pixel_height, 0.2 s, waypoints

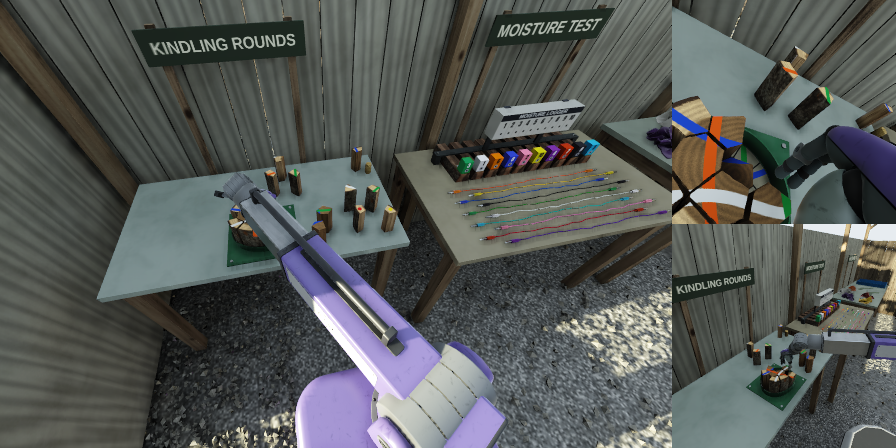R -263 721 650, -2 99 -10, 23 10 97, 55, tips 15 12 122, 24 83 123, 7 83 123, -9 31 78, -18 32 70. Base. Head -12 50. Camera 874, 0 77 64, 100 0 0

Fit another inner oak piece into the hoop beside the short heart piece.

R276212168502484500502t500498499i500501500m500501499r500500500l500499500 B500500500 E499499
